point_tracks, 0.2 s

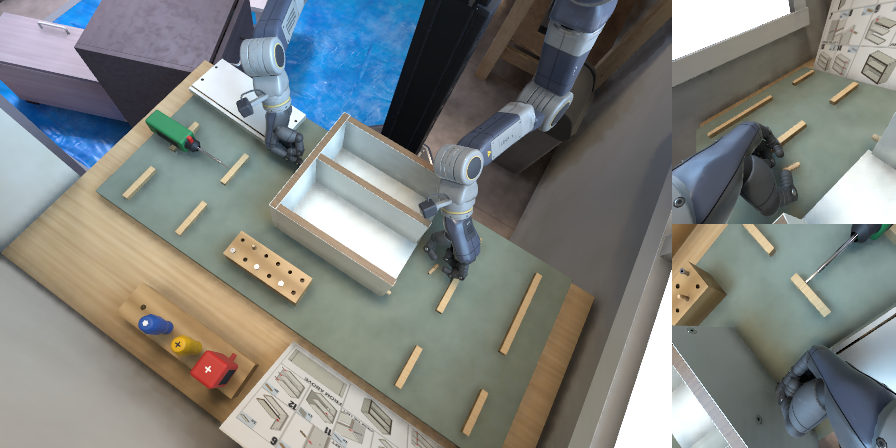R -74 -139 871, 68 64 34, -63 29 72, 0, tips 21 44 80, 17 48 124, 6 43 74, -10 40 67, -22 39 60. L 220 89 834, -33 53 78, -64 -73 23, 10, tips 18 -29 106, 18 -65 107, 6 -43 74, -10 -40 66, -21 -40 60. Base. Camera 840, 7 -35 -93
0: (262.8, 122.6, 0.829)
1: (305.1, 159.7, 0.864)
2: (300.0, 163.2, 0.878)
3: (0.021, 0.044, 0.080)
4: (0.017, 0.048, 0.124)
5: (0.006, 0.043, 0.074)
6: (-0.010, 0.040, 0.067)
7: (-0.022, 0.039, 0.060)
10: (469.5, 236.1, 0.741)
11: (431.5, 258.8, 0.838)
12: (441.2, 269.2, 0.831)
13: (0.018, -0.029, 0.106)
14: (0.018, -0.065, 0.107)
15: (0.006, -0.043, 0.074)
16: (-0.010, -0.040, 0.066)
17: (-0.021, -0.040, 0.060)
base: (0.000, 0.000, 0.000)

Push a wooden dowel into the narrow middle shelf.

0: (262.9, 122.5, 0.829)
1: (305.1, 159.6, 0.864)
2: (300.1, 163.2, 0.878)
3: (0.021, 0.044, 0.081)
7: (-0.023, 0.039, 0.060)
10: (469.1, 236.9, 0.743)
11: (431.2, 259.5, 0.840)
12: (440.9, 269.9, 0.833)
